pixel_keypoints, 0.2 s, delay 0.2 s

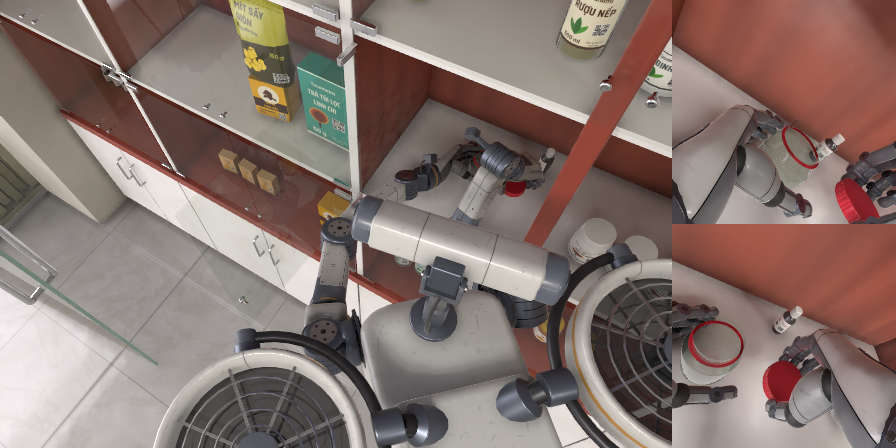R 428 -98 1272, 6 50 87, 83 -51 23, 49, tips 15 17 124, 21 80 125, 4 82 125, -13 75 121, -28 77 109. L 384 -149 1341, 97 23 6, -17 86 -48, 96, tips 15 12 123, 21 -102 125, 4 -102 125, -13 -101 122, -28 -100 104. Camera 2466, -6 -49 -87

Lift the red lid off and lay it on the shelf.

R688419523665463528687458516t501524495i499486498m500493499r500498500l500500500 L603396500t500497501i500500500m500500501r500498500l500498499
